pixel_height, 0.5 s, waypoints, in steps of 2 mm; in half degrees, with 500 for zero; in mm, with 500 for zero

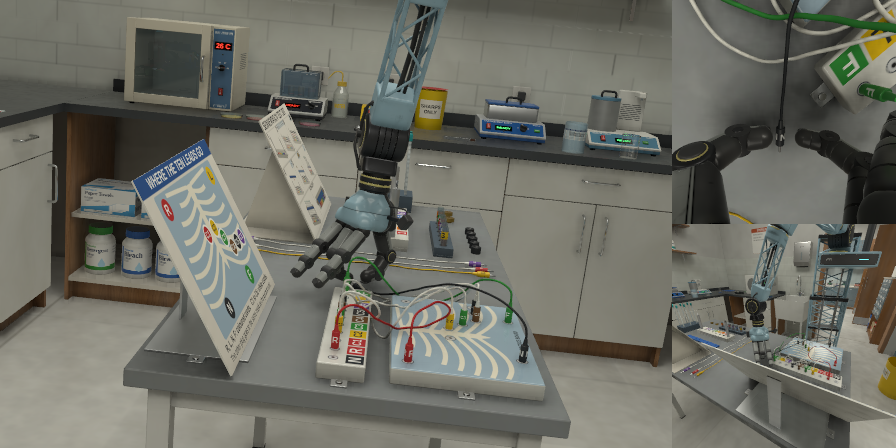R 84 481 1526, -9 99 -8, -75 -12 -65, 24, tips 0 -25 158, 30 123 159, 0 23 160, -30 125 157. Camera 1298, 2 24 97, 100 -9 0

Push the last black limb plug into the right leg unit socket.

R354287402500500501496t500503500i500502498m500497500r500500500
